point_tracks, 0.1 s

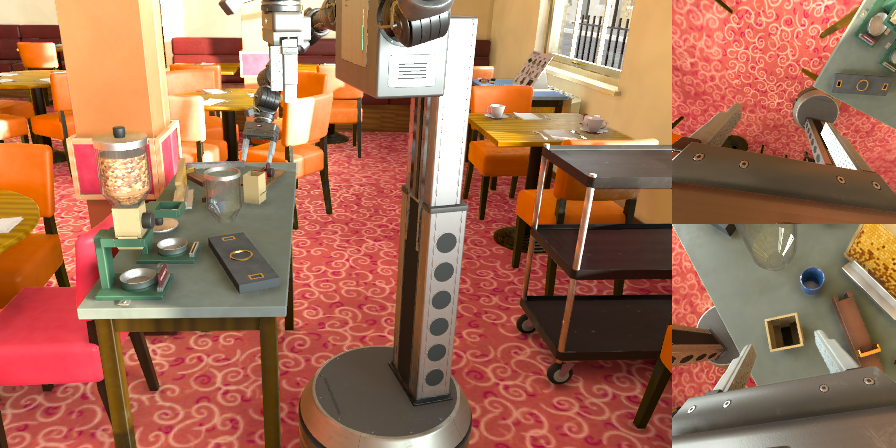R -266 -220 1951, -16 98 -12, -96 -12 27, 82. L -88 -225 965, -1 93 37, -27 -36 89, 110. Base. Camera 668, 1 -93 -37
0: (261.8, 123.2, 1.966)
1: (269.6, 158.9, 1.938)
2: (241.8, 156.2, 1.965)
10: (280.3, 10.9, 0.921)
11: (275.1, 82.1, 1.023)
12: (289.8, 94.2, 0.907)
base: (0.000, 0.000, 0.000)

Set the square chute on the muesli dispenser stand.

0: (261.1, 131.0, 1.965)
1: (268.7, 166.8, 1.936)
2: (241.0, 163.9, 1.964)
10: (280.3, 11.0, 0.921)
11: (275.1, 82.2, 1.023)
12: (289.8, 94.3, 0.907)
